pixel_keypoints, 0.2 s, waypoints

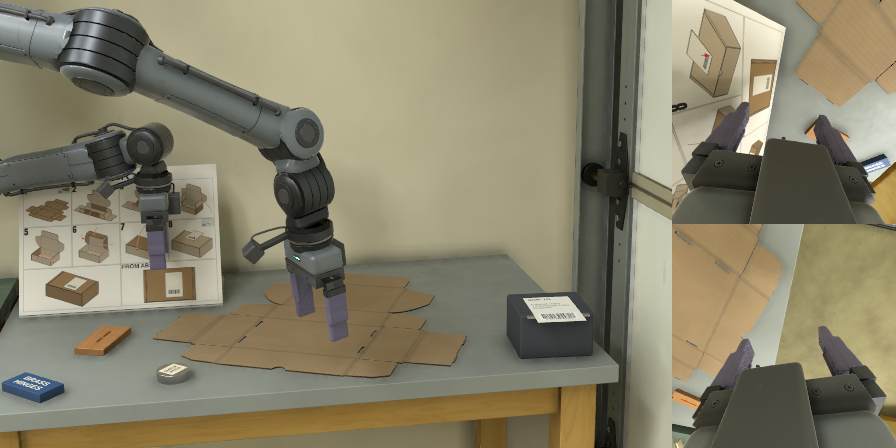R -22 142 1550, 11 92 37, 48 27 -83, 94. L -327 57 1916, 3 97 26, 12 25 -96, 94. Base. Camera 1471, -3 -97 -26

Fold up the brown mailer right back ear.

R495519489488611489531646491 L319450500
